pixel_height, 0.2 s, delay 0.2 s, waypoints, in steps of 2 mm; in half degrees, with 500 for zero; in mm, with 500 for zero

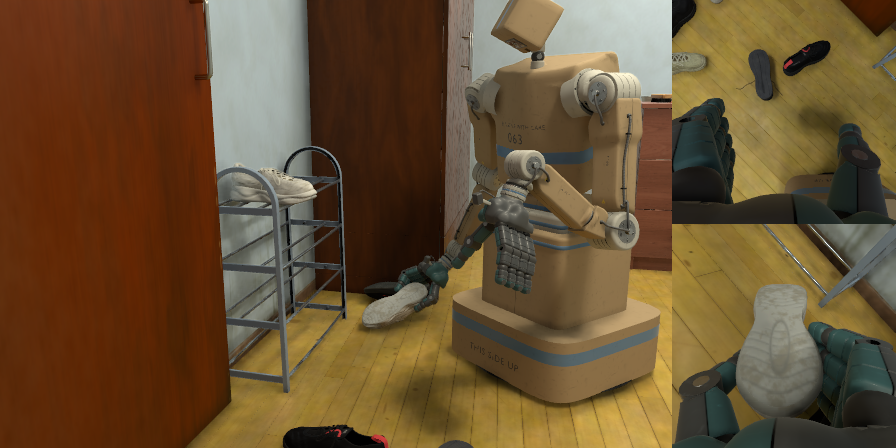R 275 801 2207, -73 67 -17, -48 -32 81, 73, tips 0 -55 180, 43 44 183, 14 44 183, -14 44 183, -43 44 183. L 349 427 1367, -37 91 -21, -49 0 87, 156, tips 0 97 180, 43 -93 183, 14 -93 183, -14 -93 183, -43 -93 183. Camera 894, 0 22 98, 100 2 0

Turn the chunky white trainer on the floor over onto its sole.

R400286068566433525485t500526496i500488498m500488498r500490498l500490498 L485268234500500499500
